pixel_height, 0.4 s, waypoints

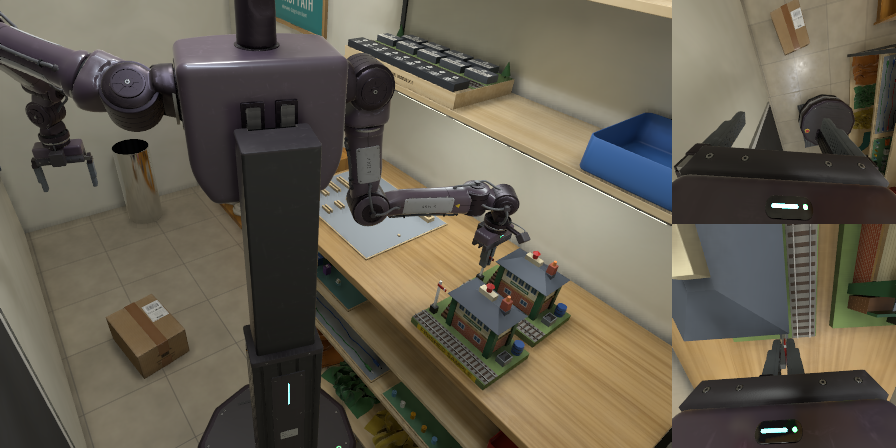R 468 845 1002, 1 100 0, -80 1 -59, 7. L -687 698 1084, 0 100 0, 95 0 31, 110. Base. Camera 941, 3 59 81, 100 -5 0

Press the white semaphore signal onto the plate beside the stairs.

R485260097500500500499 L069183243
